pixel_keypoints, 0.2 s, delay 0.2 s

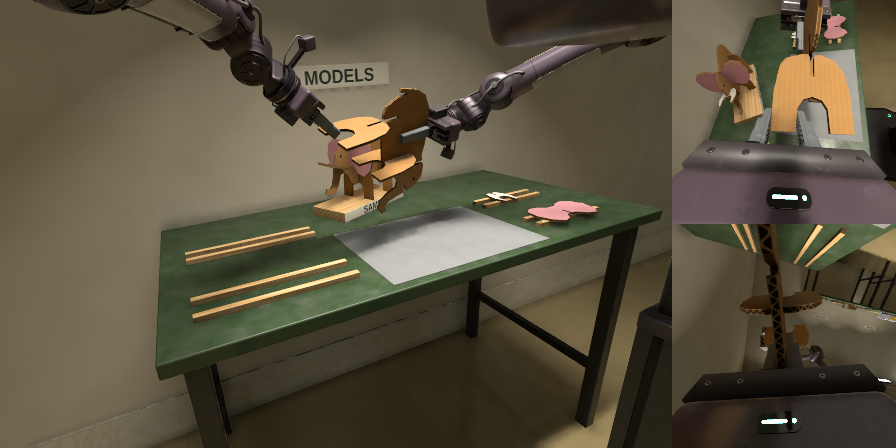R 151 -197 829, -86 35 -36, 50 53 -68, 6. L -16 -199 761, 60 37 71, 49 53 -69, 34. Base. Camera 363, -7 -94 -35

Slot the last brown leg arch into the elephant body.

R605348500563366498568370503 L463297513506356518497346506
